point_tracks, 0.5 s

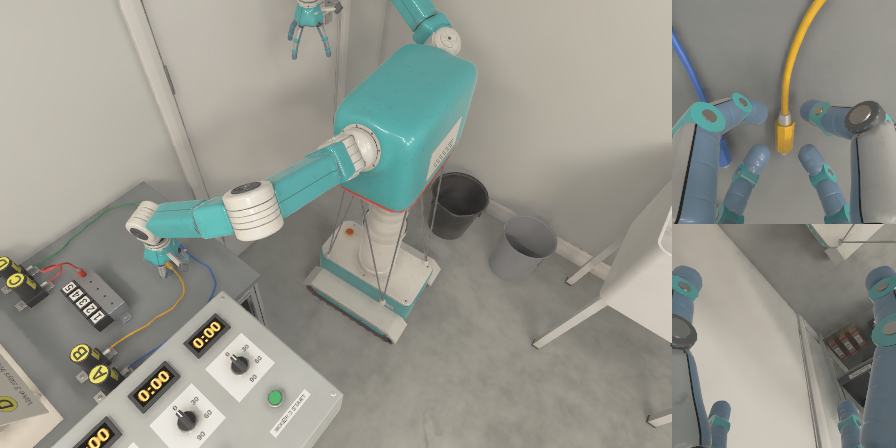R -83 -549 1252, -4 58 82, -56 66 -50, 126, tips 0 -73 123, 72 0 123, 0 72 123, -72 0 123. L -438 105 1074, -12 52 85, 7 86 -51, 35, tips 0 24 123, 24 0 123, 0 -24 123, -24 0 123. Base. Camera 982, 4 -58 -82
0: (307.3, 4.2, 1.154)
1: (321.8, 33.6, 1.288)
2: (293.4, 54.8, 1.216)
3: (0.000, -0.073, 0.123)
4: (0.072, 0.000, 0.123)
5: (0.000, 0.072, 0.123)
6: (-0.072, 0.000, 0.123)
10: (157.5, 240.8, 0.972)
11: (167.1, 272.2, 1.060)
12: (170.1, 253.5, 1.088)
13: (0.000, 0.024, 0.123)
14: (0.024, 0.000, 0.123)
15: (0.000, -0.024, 0.123)
16: (-0.024, 0.000, 0.123)
base: (0.000, 0.000, 0.000)

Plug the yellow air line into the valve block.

0: (307.2, 4.2, 1.154)
1: (321.7, 33.6, 1.288)
2: (293.3, 54.8, 1.216)
10: (159.1, 244.1, 0.981)
11: (168.2, 274.7, 1.070)
12: (171.3, 256.0, 1.097)
